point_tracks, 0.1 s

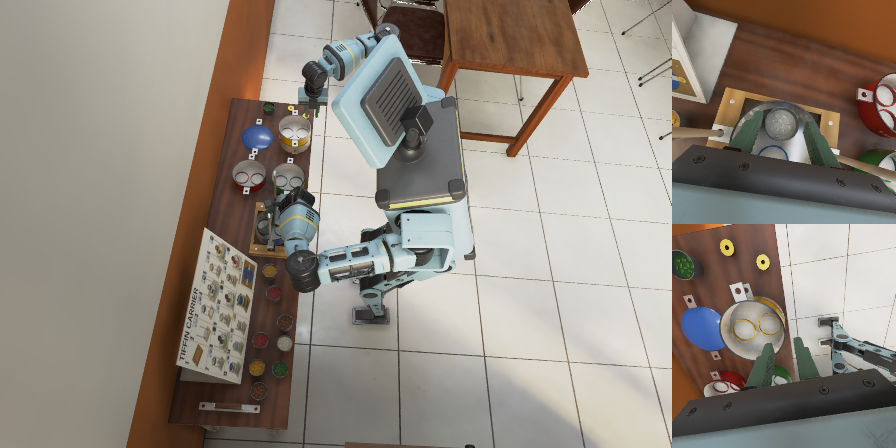R -95 -433 1824, -10 46 88, 99 1 10, 28. L -254 -11 1691, -66 34 67, 3 -88 48, 57. Base. Camera 1586, 10 -47 -88
0: (312.4, 91.1, 1.719)
1: (304.7, 112.7, 1.822)
2: (316.8, 113.1, 1.827)
10: (284.9, 208.0, 1.611)
11: (266.5, 210.7, 1.709)
12: (264.3, 229.3, 1.672)
base: (0.000, 0.000, 0.000)

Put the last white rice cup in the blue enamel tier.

0: (312.5, 91.2, 1.719)
1: (304.8, 112.7, 1.822)
2: (316.9, 113.1, 1.827)
10: (293.7, 206.4, 1.596)
11: (274.6, 210.3, 1.694)
12: (273.8, 229.2, 1.657)
